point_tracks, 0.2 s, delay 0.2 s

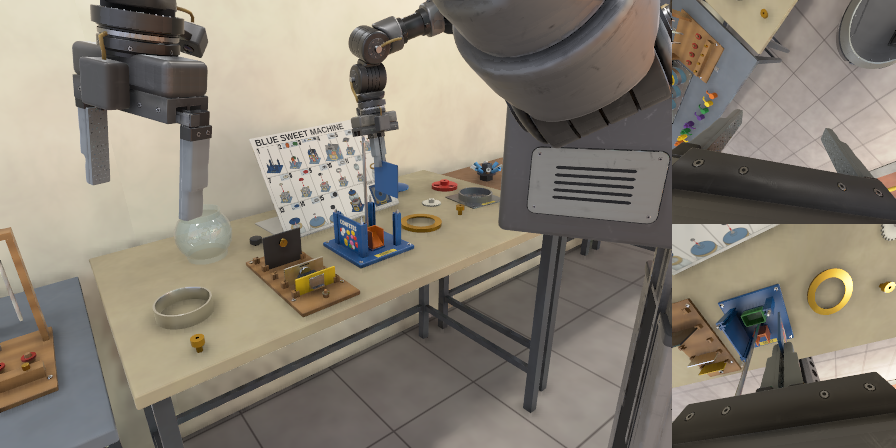R 113 -158 1147, 16 97 20, 86 -24 45, 3. L -182 -34 422, -15 91 38, 88 30 -37, 110. Base. Camera 497, -7 -92 -37
0: (372.2, 113.3, 1.123)
1: (375.5, 161.8, 1.142)
2: (382.8, 160.2, 1.152)
10: (138.6, 51.0, 0.376)
11: (194.1, 205.8, 0.398)
12: (93.8, 168.8, 0.446)
base: (0.000, 0.000, 0.000)

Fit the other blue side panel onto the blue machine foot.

0: (372.6, 115.5, 1.113)
1: (376.9, 164.2, 1.132)
2: (383.1, 162.7, 1.142)
10: (138.0, 51.5, 0.376)
11: (193.5, 206.3, 0.398)
12: (93.3, 169.3, 0.446)
